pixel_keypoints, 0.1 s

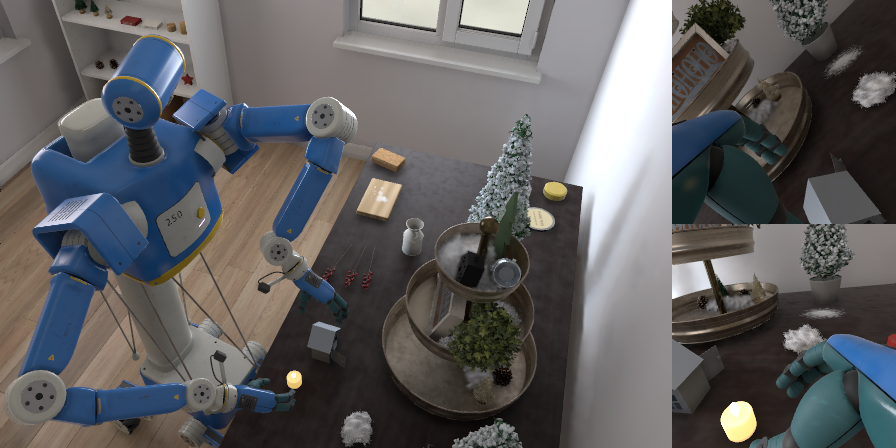R -142 403 1420, 37 2 93, 87 35 -35, 57, tips 15 11 125, 21 82 126, 4 83 125. L -36 227 1459, 6 72 69, -94 -19 29, 87, tips 15 4 125, 21 -97 126, 4 -98 125. Base. Camera 1349, 0 -71 -71

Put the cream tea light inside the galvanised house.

R417762500429732500454753500t500500500i500500500m500500500 L481589502463627503506643501t500500500m500499500 B500500500
